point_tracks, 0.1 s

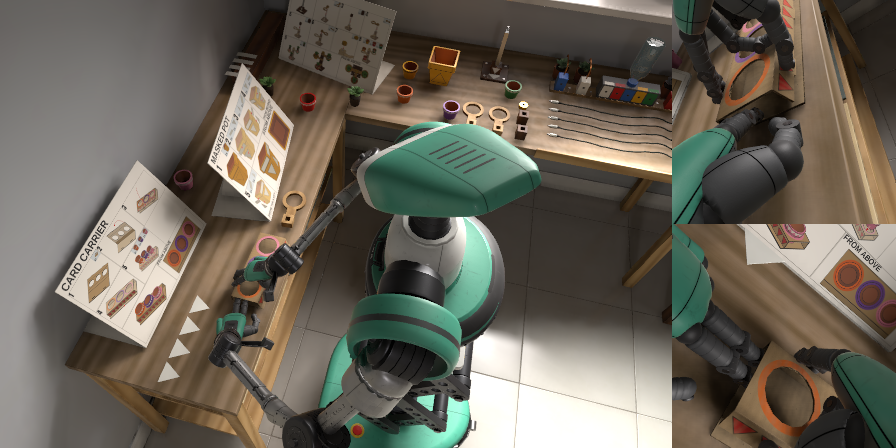R -213 187 1519, 6 56 83, -95 -21 21, 81, tips 19 32 123, 24 127 113, 3 129 120, -11 38 106, -21 39 60. L -262 314 1488, -2 53 85, 7 85 -52, 47, tips 52 -87 76, 26 -143 98, 5 -156 99, -10 -38 59, -21 -38 55. Base. Camera 2153, 0 -56 -83
0: (252.3, 267.8, 1.420)
1: (276.7, 292.6, 1.508)
2: (244.1, 284.2, 1.530)
3: (0.019, 0.032, 0.123)
4: (0.024, 0.127, 0.113)
5: (0.003, 0.129, 0.120)
6: (-0.011, 0.038, 0.106)
7: (-0.021, 0.039, 0.060)
10: (235.2, 319.3, 1.386)
11: (241.0, 347.1, 1.470)
12: (241.4, 323.9, 1.506)
13: (0.052, -0.087, 0.076)
14: (0.026, -0.143, 0.098)
15: (0.005, -0.156, 0.099)
16: (-0.010, -0.038, 0.059)
17: (-0.021, -0.038, 0.055)
base: (0.000, 0.000, 0.000)

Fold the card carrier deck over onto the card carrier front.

0: (249.4, 267.0, 1.425)
1: (271.8, 291.3, 1.514)
2: (244.2, 284.1, 1.534)
3: (0.020, 0.044, 0.119)
4: (0.022, 0.118, 0.118)
5: (0.004, 0.124, 0.122)
10: (236.3, 320.5, 1.400)
11: (242.3, 348.4, 1.481)
12: (242.9, 331.0, 1.512)
14: (0.027, -0.128, 0.111)
15: (0.007, -0.144, 0.112)
17: (-0.020, -0.037, 0.054)
